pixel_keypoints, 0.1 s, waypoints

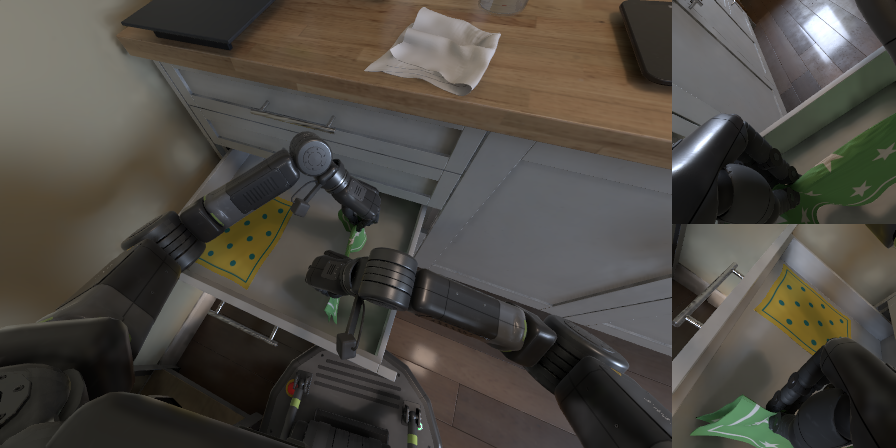R -15 142 539, 7 47 88, -90 -35 26, 0, tips 13 38 125, 22 47 124, 5 50 126, -12 47 122, -28 49 109. L 58 2 606, 7 46 88, -93 -28 22, 0, tips 14 -39 125, 24 -47 125, 4 -49 125, -13 -47 122, -28 -48 109. Base. Head 14 46. Camera 1155, -7 -46 -88

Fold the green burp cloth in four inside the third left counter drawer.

R485573503495600502487594502t504524490i498489495m500493497r500500500l500500500 L524459498519498499527502499t504476490i495511495m501506497r500499500l500500500 B500500500 E498501
